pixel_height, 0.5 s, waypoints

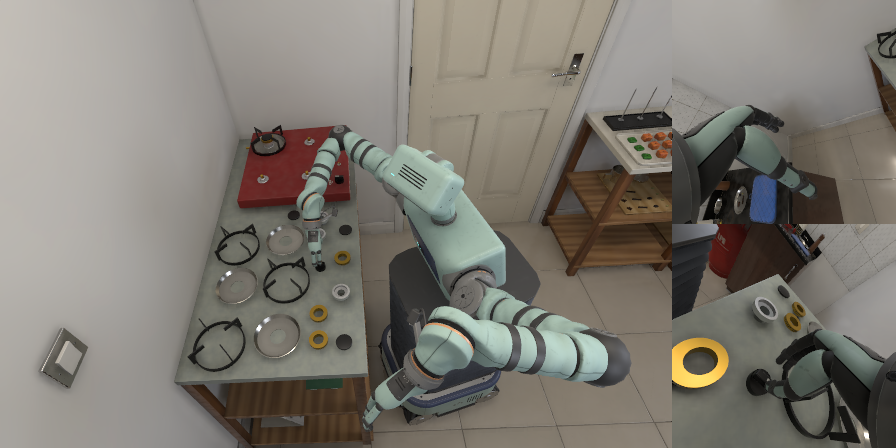R -159 1061 825, 0 100 0, -5 0 -100, 26, tips 13 20 105, 18 59 105, 3 59 105. L 27 733 232, 0 100 0, 86 0 51, 81, tips 13 10 103, 18 -89 104, 3 -90 105. Base. Camera 1118, -7 73 68, 100 9 0

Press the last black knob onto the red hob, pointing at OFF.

R318258049500500500499t500500500i499500500m500500500 B500500500
